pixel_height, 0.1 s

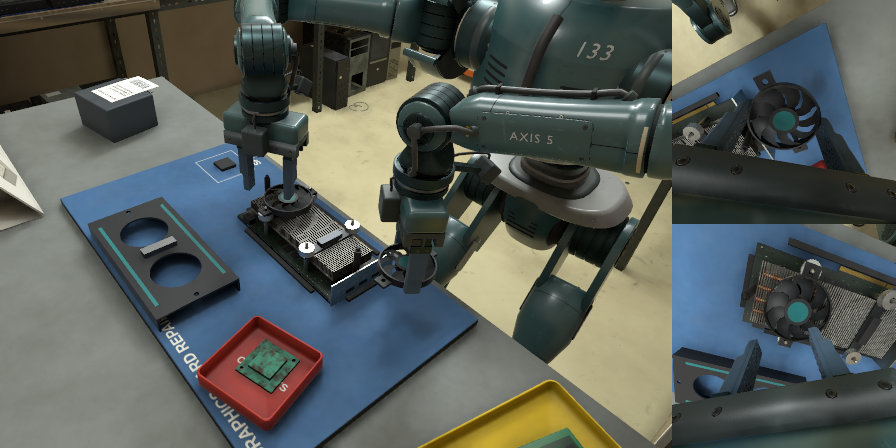R -80 440 633, 0 100 0, 95 0 -32, 55. L 117 450 486, 1 100 0, 4 0 -100, 76. Base. Camera 544, 3 63 78, 100 -5 0

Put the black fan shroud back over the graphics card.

R233194101500517500478 L373232110500500500490
